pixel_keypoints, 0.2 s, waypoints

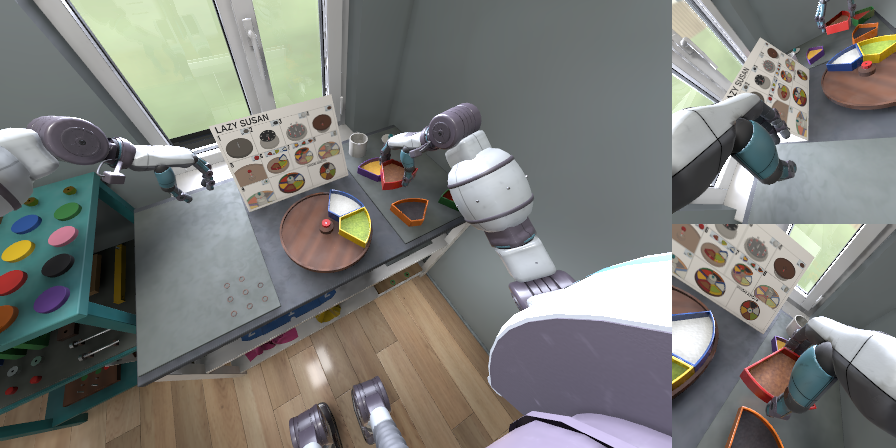R 198 -178 750, 0 55 83, -48 -73 48, 95, tips 21 2 153, 30 117 155, 6 117 154. L -396 -97 635, 0 55 83, -59 67 -44, 42, tips 22 -27 153, 34 -89 155, 9 -90 155. Base. Head -22 56. Camera 673, 0 -55 -83

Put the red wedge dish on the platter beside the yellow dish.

R554387467555447475538418467t501523501i500486501m500492500 L334397499350459496371437502t500500500i500500500m500500500 B500500500 E501500
